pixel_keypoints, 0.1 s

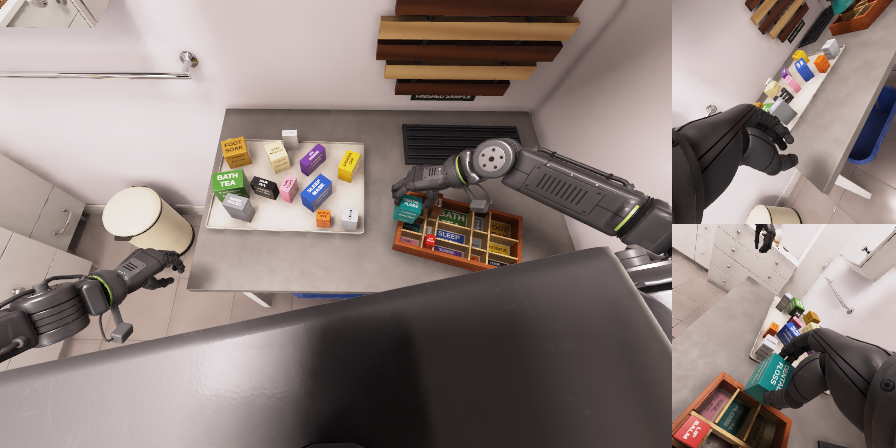R 168 -48 660, -10 46 88, -97 -26 2, 44, tips 13 9 105, 20 65 105, 6 65 105, -9 36 47, -18 35 43. L -332 103 597, 4 32 95, -44 86 -27, 12, tips 13 -26 105, 20 -52 105, 6 -51 105, -9 -34 56, -18 -33 50. Base. Head -12 66. Camera 728, 0 -41 -91

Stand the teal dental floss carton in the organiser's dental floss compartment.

R609429536596480530576473530t501514499i499494499m500493498r500500500l501499501 L296556500334582502341565499t500500500i500500500m500500499r500500500l500500500 B500500500 E500500
